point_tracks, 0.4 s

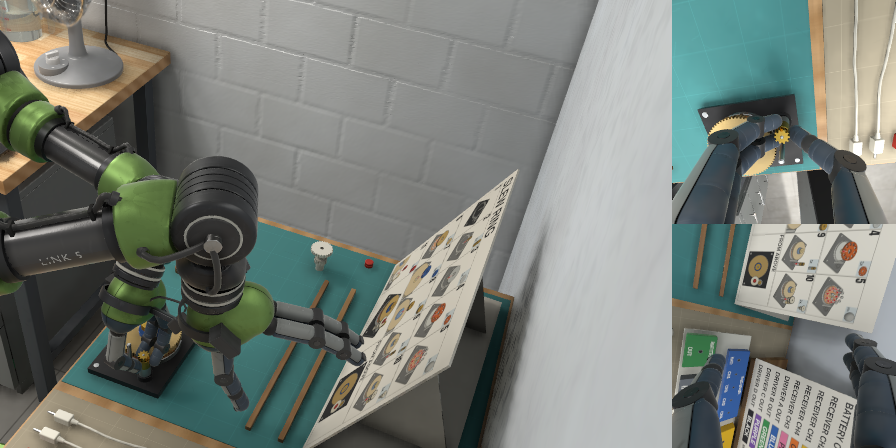R -45 161 787, 53 63 57, 84 -45 -29, 126, tips 0 -75 146, 12 74 147, -12 74 147. L -267 185 1010, -7 76 64, -55 50 -66, 6, tips 0 13 145, 12 -11 147, -12 -9 147. Camera 854, 11 -77 -62
0: (223.8, 310.1, 0.719)
1: (238.1, 398.5, 0.808)
2: (350.7, 345.5, 0.765)
3: (0.000, -0.075, 0.146)
4: (0.012, 0.074, 0.147)
5: (-0.012, 0.074, 0.147)
10: (132.3, 295.9, 0.933)
11: (134.2, 363.0, 1.001)
12: (148.1, 351.1, 1.019)
13: (0.000, 0.013, 0.145)
14: (0.012, -0.011, 0.147)
15: (-0.012, -0.009, 0.147)

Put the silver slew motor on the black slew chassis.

0: (223.6, 309.9, 0.719)
1: (237.9, 398.4, 0.808)
2: (350.5, 345.4, 0.765)
10: (132.1, 296.2, 0.934)
11: (132.2, 364.8, 0.999)
12: (149.6, 349.8, 1.021)
13: (0.000, 0.017, 0.145)
14: (0.012, -0.015, 0.147)
15: (-0.012, -0.013, 0.147)
